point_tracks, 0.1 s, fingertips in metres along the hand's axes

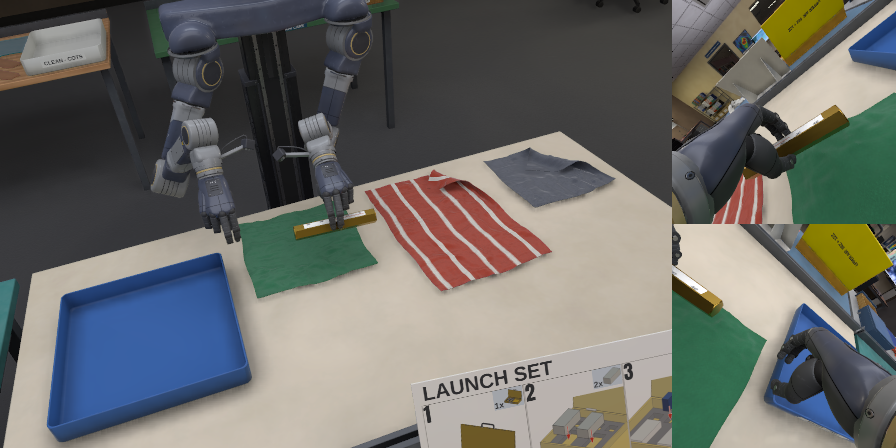R -245 18 1322, 9 79 61, 28 56 -77, 34, tips 15 23 124, 24 71 125, 6 72 125, -10 40 66, -21 39 59. L -4 -6 1341, 18 93 31, -23 -26 94, 26, tips 14 -25 124, 23 -66 125, 6 -66 125, -10 -43 56, -22 -42 51. Base. Camera 916, -10 -79 -60
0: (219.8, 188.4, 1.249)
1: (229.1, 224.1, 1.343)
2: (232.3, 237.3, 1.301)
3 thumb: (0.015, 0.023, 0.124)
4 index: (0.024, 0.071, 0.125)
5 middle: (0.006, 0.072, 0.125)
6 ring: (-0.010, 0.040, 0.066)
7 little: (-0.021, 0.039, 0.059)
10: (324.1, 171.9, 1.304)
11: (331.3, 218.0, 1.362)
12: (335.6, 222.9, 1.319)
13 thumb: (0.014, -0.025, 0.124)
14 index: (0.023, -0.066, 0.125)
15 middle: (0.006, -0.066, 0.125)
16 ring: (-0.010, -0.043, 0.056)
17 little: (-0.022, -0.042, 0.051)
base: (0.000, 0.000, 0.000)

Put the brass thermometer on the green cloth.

0: (218.2, 187.4, 1.252)
1: (228.0, 223.3, 1.345)
2: (231.0, 236.4, 1.303)
3 thumb: (0.015, 0.022, 0.124)
4 index: (0.024, 0.072, 0.125)
10: (322.6, 170.5, 1.305)
11: (330.6, 217.4, 1.356)
12: (333.6, 220.7, 1.326)
13 thumb: (0.015, -0.045, 0.118)
14 index: (0.023, -0.056, 0.122)
15 middle: (0.006, -0.056, 0.121)
16 ring: (-0.011, -0.042, 0.056)
17 little: (-0.021, -0.042, 0.051)
base: (-0.026, -0.027, 0.002)
